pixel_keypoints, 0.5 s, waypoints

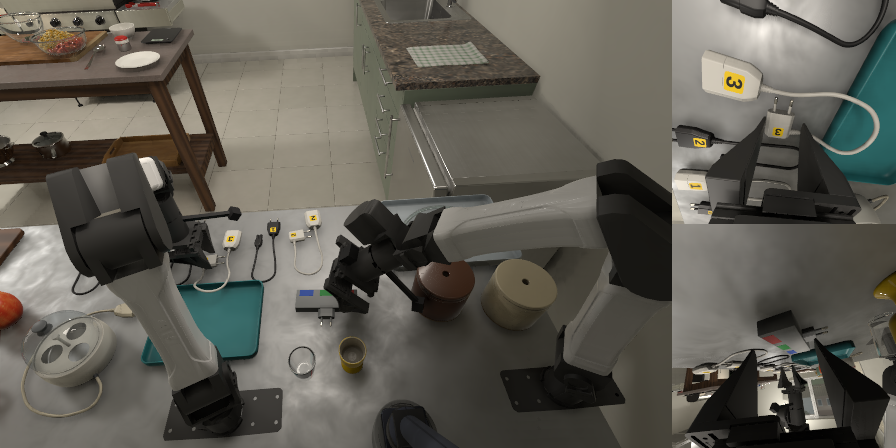R 26 144 679, -62 44 65, -21 71 -67, 75. L -299 79 768, 4 71 71, 11 70 -71, 45. Camera 640, -3 -67 -74

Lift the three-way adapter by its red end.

R550585536512583529504640534 L358503514373570516377538513
